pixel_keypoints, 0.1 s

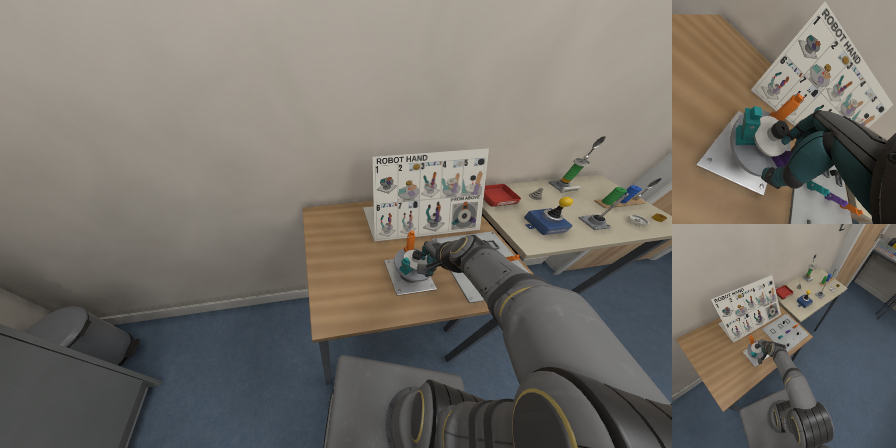R 249 115 624, 0 70 72, 6 -71 70, 26, tips 13 13 104, 11 67 105, 5 36 62. Base. Head 9 46. Camera 636, 0 -70 -72

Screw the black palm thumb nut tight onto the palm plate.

R591516506579567509577550500t500500500i502496500m500500500
